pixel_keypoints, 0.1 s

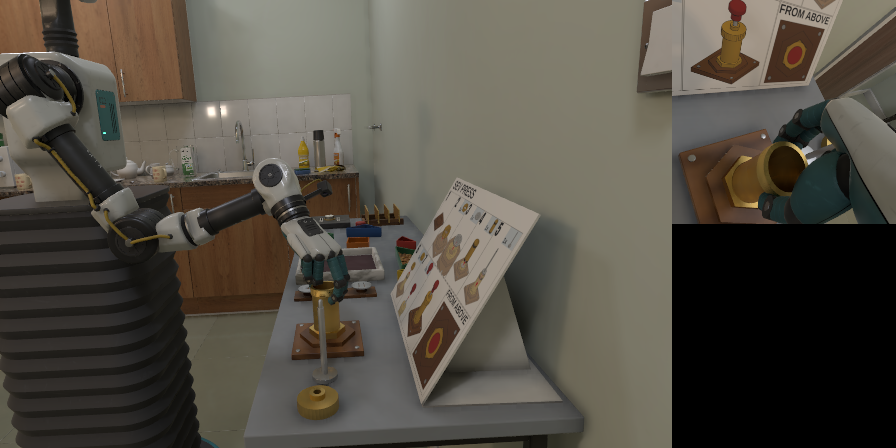R -20 122 807, 5 97 22, 67 13 -73, 41, tips 16 18 124, 24 74 125, 7 74 125, -10 43 56, -22 42 50. Base. Camera 383, -5 -98 -21

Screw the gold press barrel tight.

R484503499484594498490607498t500517496i499492499m500492498r500500500l500500500 B500500500
